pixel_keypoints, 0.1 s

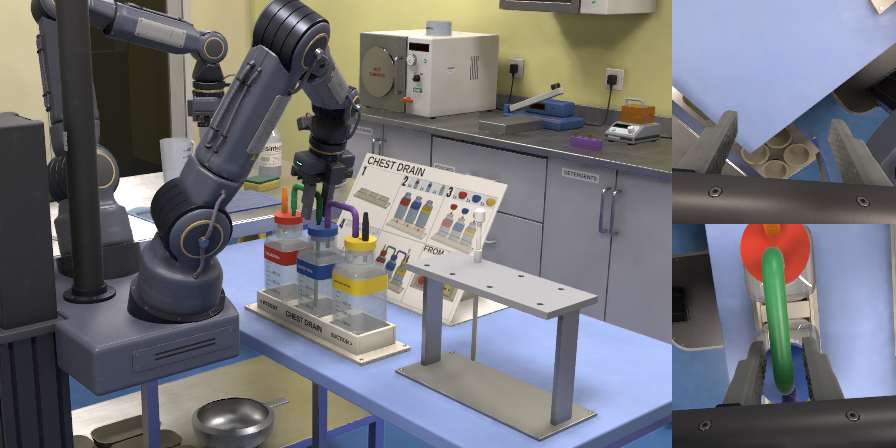R -40 -25 1823, -17 87 46, 79 -15 59, 29. L -270 -156 2070, -1 97 26, -12 25 -96, 74. Base. Camera 1534, 1 -97 -26

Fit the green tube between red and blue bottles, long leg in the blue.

R489391499468478499489474499 L373308500 B500500500
